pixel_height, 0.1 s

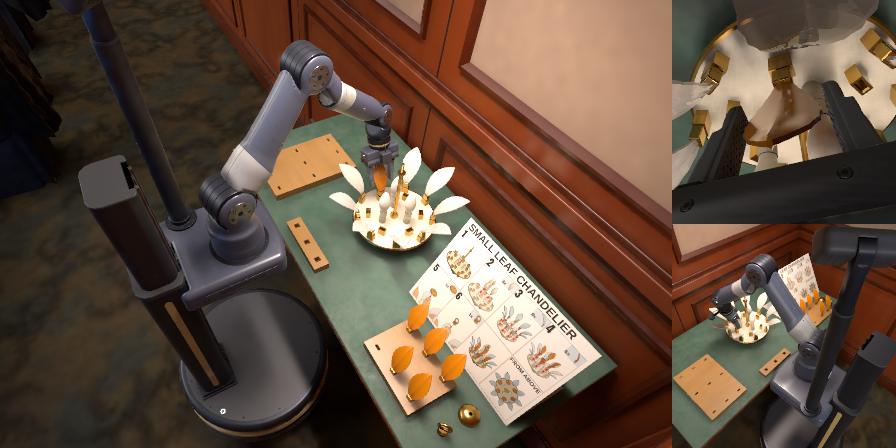R 154 981 980, 12 97 -23, 89 0 46, 61. Base. Camera 1096, 1 78 63, 100 -1 0

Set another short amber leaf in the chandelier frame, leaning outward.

R380176124500500500500 B500500500
